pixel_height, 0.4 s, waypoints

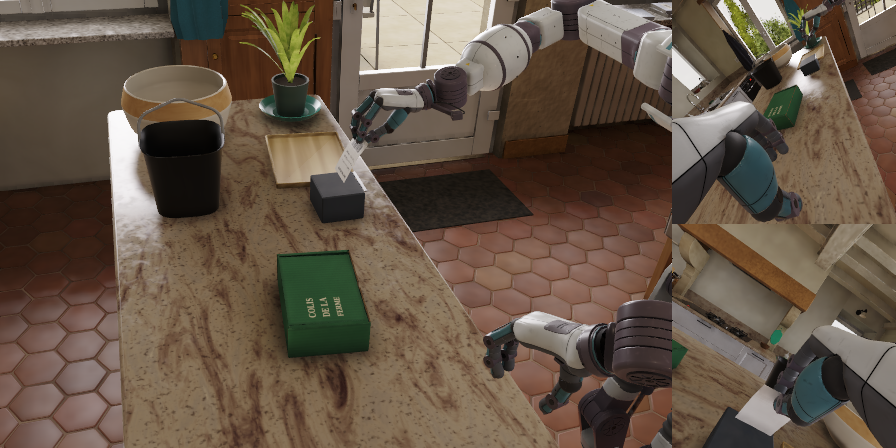R 89 738 1521, -61 77 -19, -74 -64 -22, 0, tips 22 47 153, 30 64 154, 5 64 154. L 304 739 723, -11 99 13, 62 16 -77, 60, tips 21 -18 153, 30 -98 155, 6 -98 154. Base. Camera 938, 2 55 84, 100 -3 0

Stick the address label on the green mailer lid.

R350164203500444500500t500507498i500496499m501496498 L525382199500500500501t500500500i500500500m500500500 B500500500
